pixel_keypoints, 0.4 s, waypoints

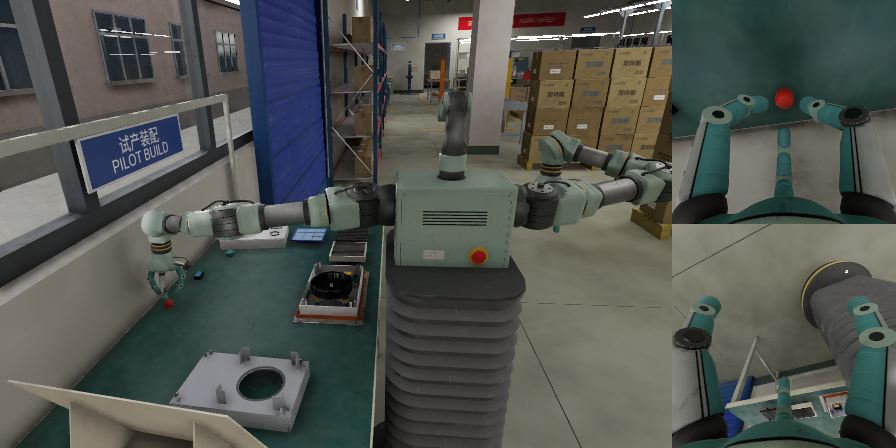R 672 -17 1356, 3 93 37, -85 22 -48, 142, tips 0 -82 147, 71 41 146, -71 41 146. L -543 219 1341, -5 92 38, 22 38 -90, 42, tips 0 29 147, 25 -14 147, -25 -15 146. Base. Camera 1545, -3 -93 -36

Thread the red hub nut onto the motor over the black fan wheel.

R710438500719483500689499500t500500500i500500500m500500500 L329566510331624506334607512i500500500m500500501 B500500500
